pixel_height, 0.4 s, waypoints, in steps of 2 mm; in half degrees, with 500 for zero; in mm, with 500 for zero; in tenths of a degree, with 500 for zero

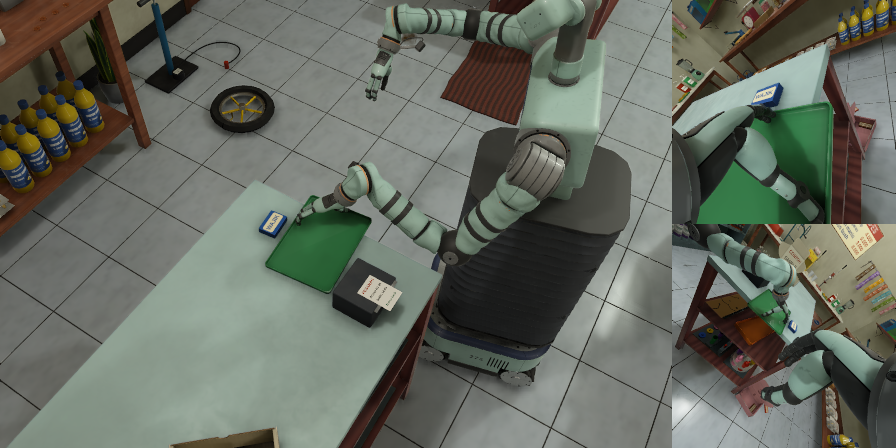R 138 1211 1360, -5 100 -9, -53 -10 -84, 44, tips 13 11 105, 18 67 105, 3 67 106. L -16 1376 1038, -4 99 13, 96 0 26, 81, tips 13 29 91, 18 -107 92, 4 -108 93. Base. Camera 2180, 1 80 59, 100 -2 0

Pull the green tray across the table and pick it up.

R378091482498504506495t500505500i500497500m500498500 L322215405500500500500t499497502i500502501m499503502 B500500500
